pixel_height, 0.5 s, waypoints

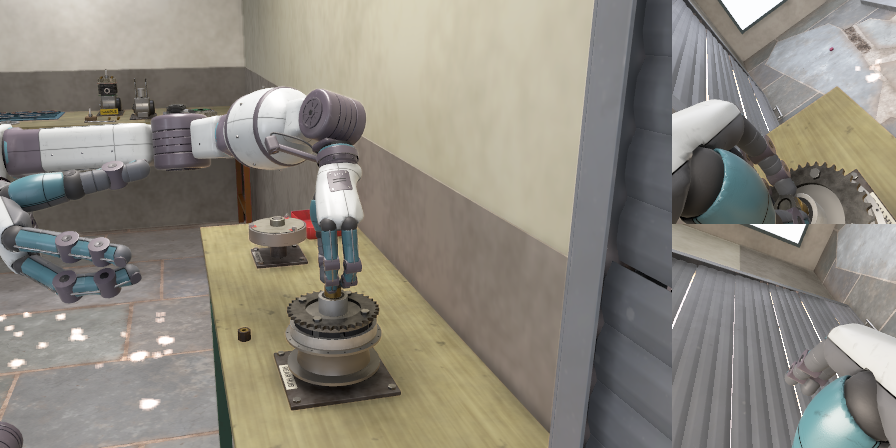R -211 182 631, 99 -11 7, 10 41 -91, 119, tips 21 -14 152, 30 130 154, 6 130 155. L -5 373 939, 0 100 0, -20 0 98, 10, tips 30 -43 153, 30 -78 154, 5 -68 153. Base. Camera 541, 0 30 96, 100 1 0

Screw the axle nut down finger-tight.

R124213358500500500500t500500500i500500500m500500500 L333275169500502500507t497504500i501496500m501494500 B500500500
